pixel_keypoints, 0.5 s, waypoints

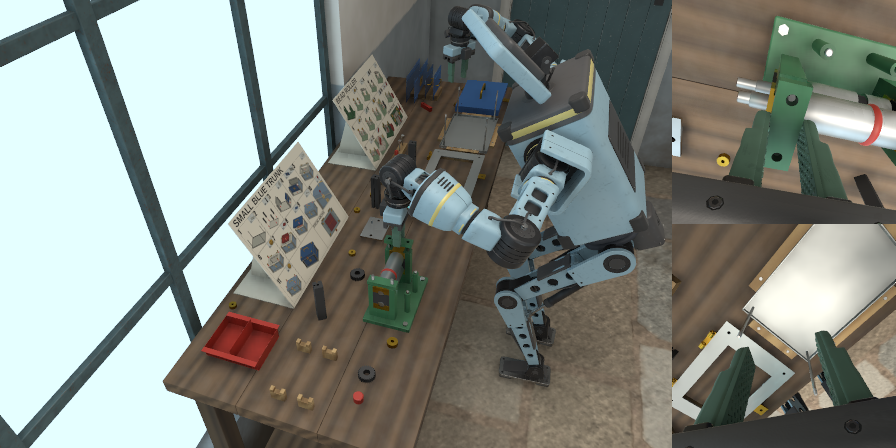R 442 -538 1953, 7 78 62, 83 -39 39, 50. L 166 38 1414, 8 78 62, -37 61 -71, 23. Base. Camera 1083, -7 -78 -62

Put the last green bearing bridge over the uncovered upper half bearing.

R622230500 L561472506560531508563521502 B500499500
